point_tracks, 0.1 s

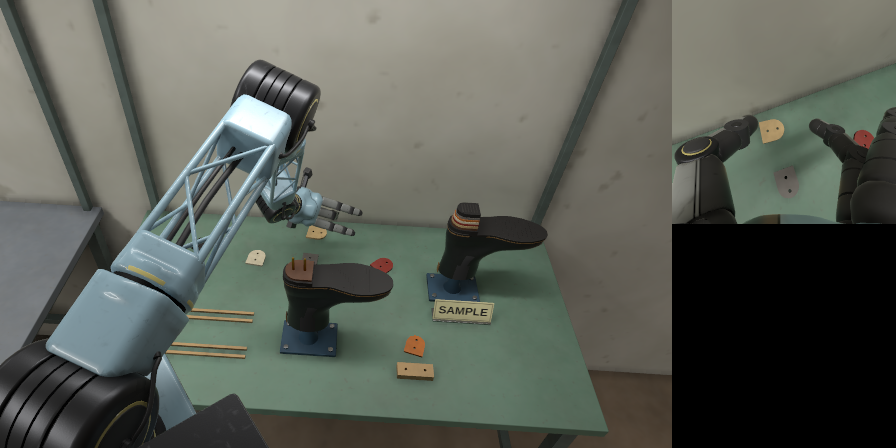R -53 -47 1496, 35 3 94, 88 35 -34, 69, tips 0 -47 175, 30 125 157, 0 45 178, -30 125 157. Base. Camera 1151, 4 -72 -69
0: (300.0, 204.4, 1.384)
1: (303.9, 201.9, 1.511)
2: (330.2, 212.1, 1.481)
3: (0.000, -0.047, 0.175)
4: (0.030, 0.125, 0.157)
5: (0.000, 0.045, 0.178)
6: (-0.030, 0.125, 0.157)
base: (0.000, 0.000, 0.000)

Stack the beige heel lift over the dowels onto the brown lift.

0: (307.2, 211.1, 1.412)
1: (303.4, 208.6, 1.539)
2: (331.6, 215.5, 1.521)
3: (0.000, -0.048, 0.175)
6: (-0.030, 0.124, 0.157)
